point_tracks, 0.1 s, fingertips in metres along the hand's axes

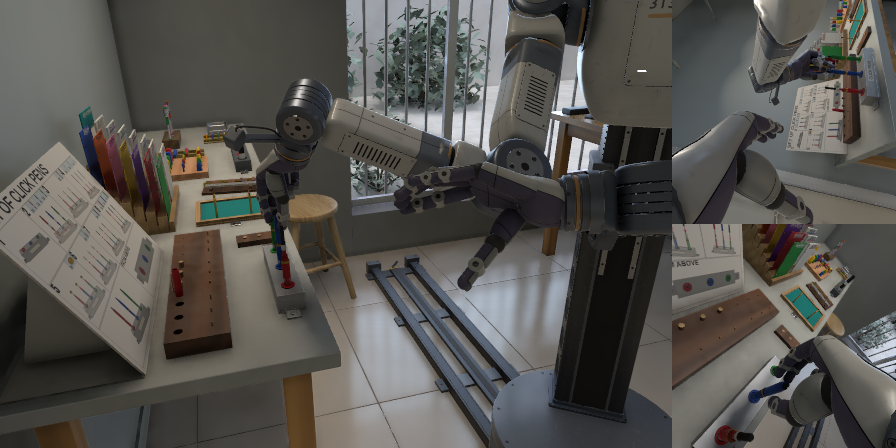R -102 -10 860, 4 92 39, -50 -32 81, 24, tips 15 27 125, 24 66 125, 7 66 125, -10 40 66, -22 39 60. L 115 19 571, -81 58 4, 49 72 -49, 96, tips 15 12 123, 21 -106 124, 4 -106 125, -13 -107 122, -28 -104 102. Base. Camera 453, -4 -92 -39
0: (269.9, 149.5, 0.813)
1: (281.5, 221.3, 0.842)
2: (271.4, 213.5, 0.877)
3 thumb: (0.015, 0.027, 0.125)
4 index: (0.024, 0.066, 0.125)
5 middle: (0.007, 0.066, 0.125)
6 ring: (-0.010, 0.040, 0.066)
7 little: (-0.022, 0.039, 0.060)
10: (521.6, 178.6, 0.566)
11: (466.2, 278.4, 0.543)
12: (406.8, 203.9, 0.600)
13 thumb: (0.015, 0.012, 0.123)
14 index: (0.021, -0.106, 0.124)
15 middle: (0.004, -0.106, 0.125)
16 ring: (-0.013, -0.107, 0.122)
17 little: (-0.028, -0.104, 0.102)
base: (0.000, 0.000, 0.000)

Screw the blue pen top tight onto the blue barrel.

0: (270.3, 149.3, 0.814)
1: (286.9, 219.2, 0.850)
2: (266.9, 215.1, 0.871)
5 middle: (0.006, 0.066, 0.125)
7 little: (-0.021, 0.039, 0.060)
10: (520.7, 178.4, 0.567)
11: (465.4, 278.2, 0.543)
12: (406.1, 203.9, 0.600)
